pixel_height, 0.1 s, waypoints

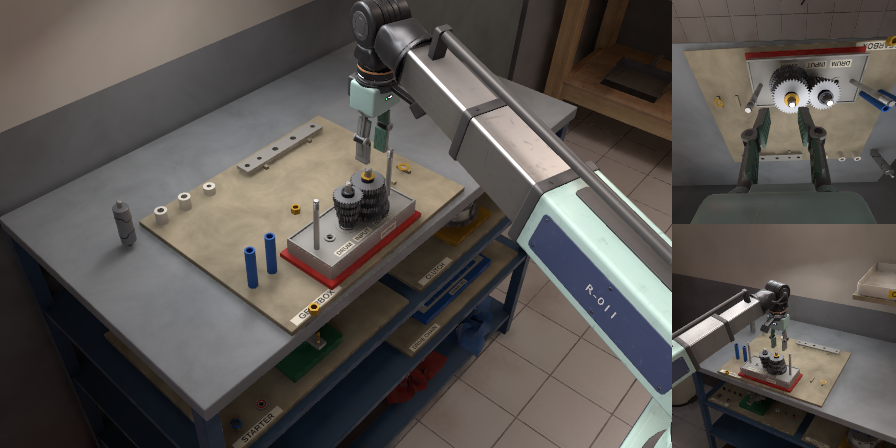R 69 645 927, -1 100 0, -67 -1 -75, 36. Base. Camera 826, 1 66 75, 100 -1 0

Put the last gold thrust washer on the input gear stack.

R394119181500500500503 B500500500
